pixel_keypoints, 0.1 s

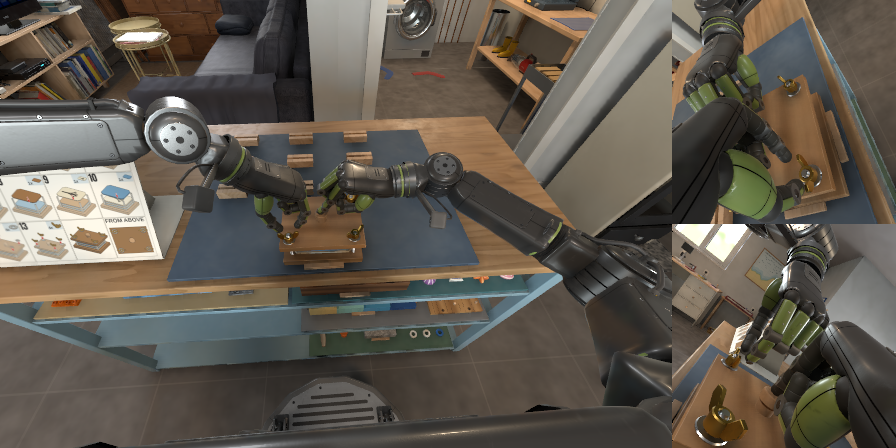R -23 -27 505, -71 47 51, -70 -41 -59, 0, tips 21 44 80, 17 50 125, 6 44 75, -10 40 66, -22 39 60. L -85 1 475, 0 64 77, -97 20 -16, 9, tips 15 -29 124, 15 -63 124, 6 -43 74, -10 -40 66, -21 -39 60. Base. Head -4 51. Camera 477, 0 -63 -78

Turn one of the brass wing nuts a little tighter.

R535430515491485514483479515t500500500i501494497m500500500r500500500l500500500 L440421498446503496457496501t500496499i501503499m500500499r500500499l500500499
